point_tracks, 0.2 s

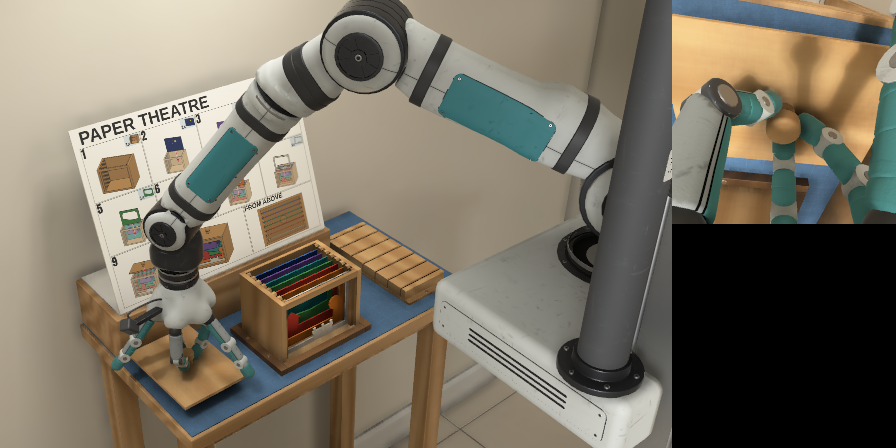R -236 210 1398, -2 85 53, 8 -52 85, 15, tips 0 -16 145, 101 -33 139, 9 12 146, -9 12 146, -104 -34 137. Base. Camera 1757, 1 -85 -52
0: (179.7, 294.3, 1.335)
1: (182.9, 363.0, 1.383)
2: (187.8, 348.5, 1.413)
3: (0.000, -0.016, 0.145)
4: (0.101, -0.033, 0.139)
5: (0.009, 0.012, 0.146)
6: (-0.009, 0.012, 0.146)
7: (-0.104, -0.034, 0.137)
base: (0.000, 0.000, 0.000)

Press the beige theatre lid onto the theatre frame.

0: (181.1, 271.6, 1.309)
1: (185.5, 339.3, 1.364)
2: (188.4, 331.0, 1.381)
3: (0.000, -0.003, 0.138)
4: (0.100, -0.032, 0.139)
5: (0.001, 0.002, 0.138)
6: (-0.002, 0.002, 0.139)
7: (-0.098, -0.032, 0.141)
